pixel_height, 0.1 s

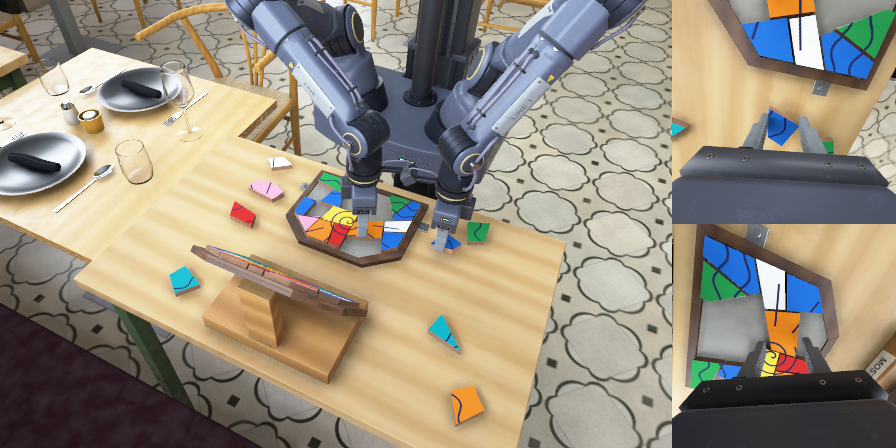R 51 743 718, 1 100 0, 1 0 -100, 52. L 215 747 674, 0 100 0, 35 0 94, 43. Base. Camera 789, 0 72 69, 100 1 0

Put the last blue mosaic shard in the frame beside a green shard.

R345214058500508501500 L431223058500493500490 B500500500
